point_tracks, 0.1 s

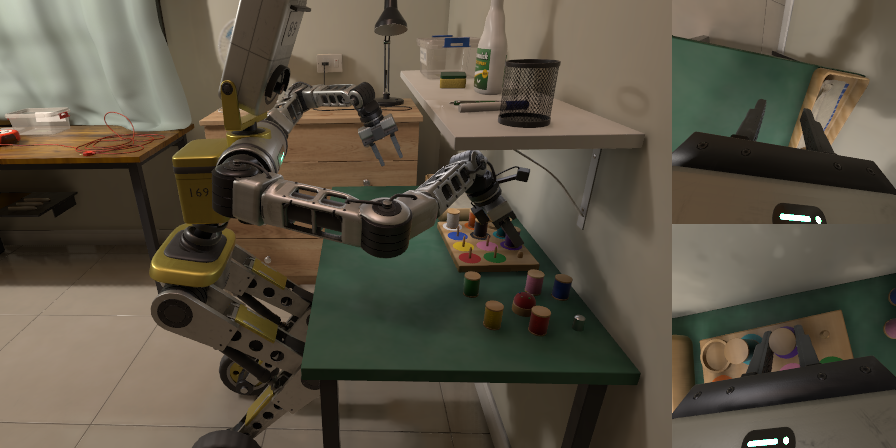R 402 30 986, 60 73 33, -1 42 -91, 29. L 169 -203 1344, 45 82 35, 89 -38 -24, 49. Base. Camera 1212, -3 -91 -42
0: (487.2, 196.5, 0.946)
1: (509.3, 231.5, 1.008)
2: (517.1, 241.1, 0.964)
10: (373.5, 121.7, 1.302)
11: (400.2, 152.2, 1.336)
12: (379.5, 161.6, 1.353)
base: (0.000, 0.000, 0.000)

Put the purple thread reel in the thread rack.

0: (487.1, 196.8, 0.947)
1: (508.5, 230.8, 1.014)
2: (517.9, 242.7, 0.959)
10: (373.6, 121.7, 1.302)
11: (400.2, 152.2, 1.336)
12: (379.5, 161.6, 1.352)
